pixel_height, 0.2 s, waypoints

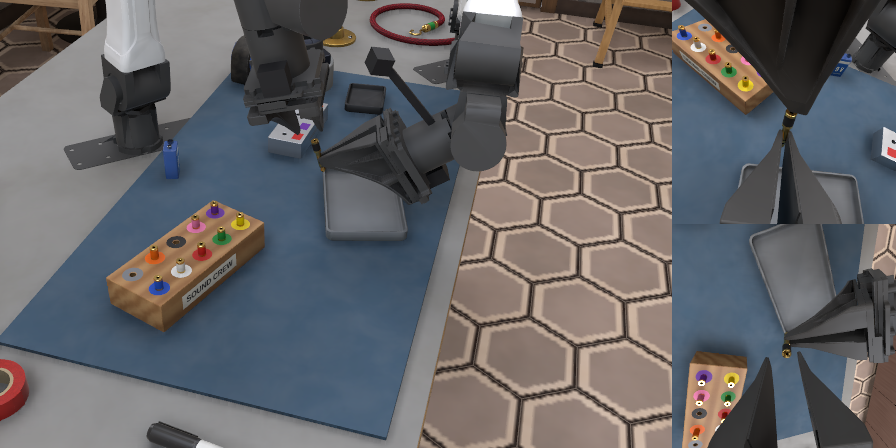R -14 440 773, 25 97 -1, 96 -25 -9, 25. L 11 484 771, -84 54 1, 0 -1 100, 5. Camera 583, 2 60 80, 100 -4 0

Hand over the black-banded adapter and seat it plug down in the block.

R307122144500500500500 L328156100500499500495
